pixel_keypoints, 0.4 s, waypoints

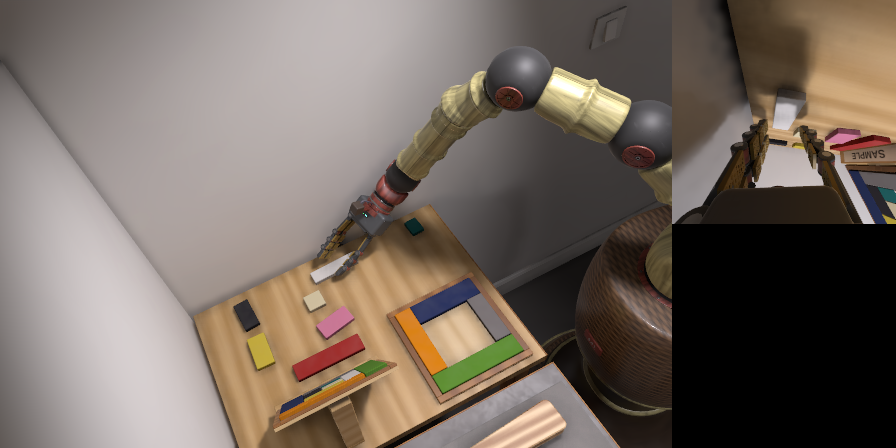R -3 91 1446, -58 74 33, 61 67 -43, 50. Base. Camera 1239, -14 -60 -79

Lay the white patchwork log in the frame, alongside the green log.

R527505507493547504504567511 B500500500
